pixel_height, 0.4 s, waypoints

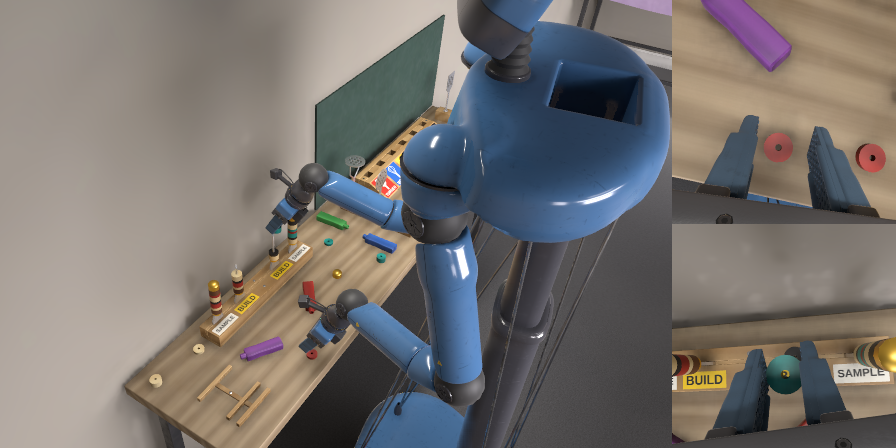R -137 1094 1305, -48 86 18, 45 7 89, 27. L -30 1238 1018, -44 87 24, 48 0 88, 42. Base. Camera 1296, 2 64 77, 100 -3 0

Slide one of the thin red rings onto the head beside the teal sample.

R271224197500500499473 L309348021500500500500 B500500500
